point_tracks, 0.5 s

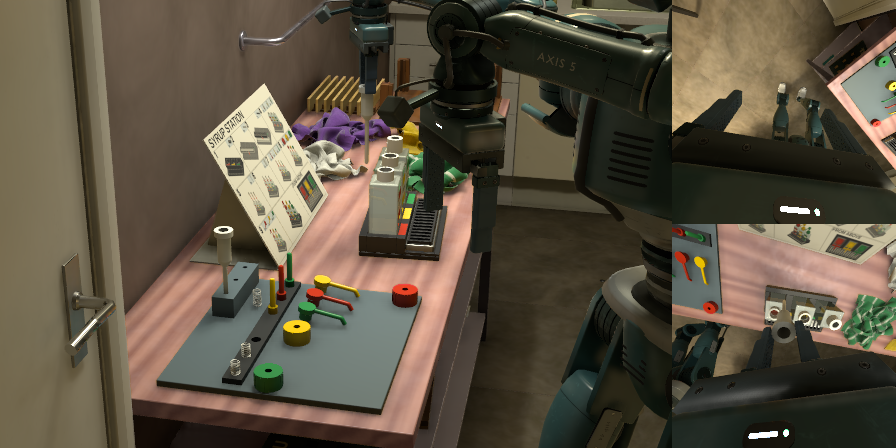R 60 -263 2065, 0 92 38, -22 -38 90, 31. L 128 -5 1166, 0 92 39, -33 -37 87, 110. Base. Camera 884, 0 -92 -39
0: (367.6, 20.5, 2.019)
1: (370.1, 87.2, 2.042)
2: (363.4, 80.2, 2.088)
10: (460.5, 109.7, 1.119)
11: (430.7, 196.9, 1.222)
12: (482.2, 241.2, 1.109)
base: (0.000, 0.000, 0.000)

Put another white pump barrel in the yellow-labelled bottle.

0: (392.5, 9.5, 2.067)
1: (393.7, 74.2, 2.094)
2: (388.5, 68.8, 2.132)
10: (460.4, 109.6, 1.119)
11: (430.6, 196.8, 1.222)
12: (482.1, 241.1, 1.109)
